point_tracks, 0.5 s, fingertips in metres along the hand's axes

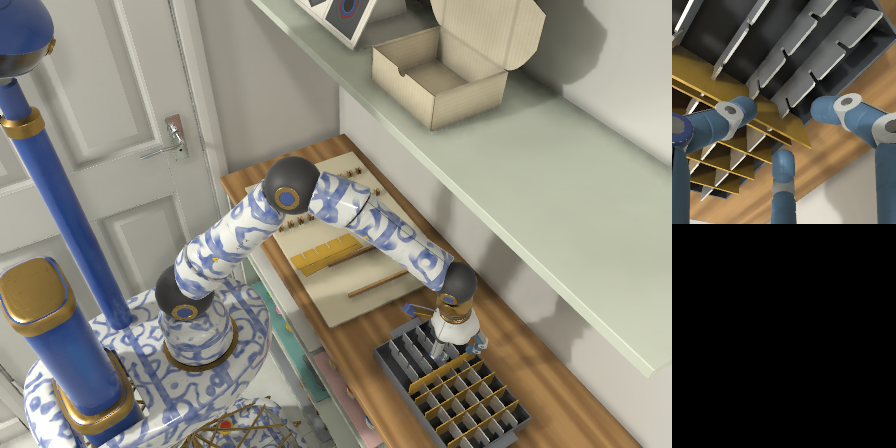R 247 252 1180, 16 60 79, 74 -60 30, 44, tips 0 -30 147, 26 15 146, -26 15 147. Base. Camera 1126, -1 -70 -72
0: (454.1, 317.3, 1.085)
1: (443.2, 354.6, 1.170)
2: (464.3, 334.1, 1.189)
3 thumb: (0.000, -0.030, 0.147)
4 index: (0.026, 0.015, 0.146)
5 middle: (-0.026, 0.015, 0.147)
base: (0.000, 0.000, 0.000)

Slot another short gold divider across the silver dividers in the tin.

0: (440.8, 316.8, 1.089)
1: (434.9, 351.0, 1.179)
2: (465.5, 342.9, 1.170)
4 index: (0.026, 0.015, 0.147)
5 middle: (-0.027, 0.016, 0.147)
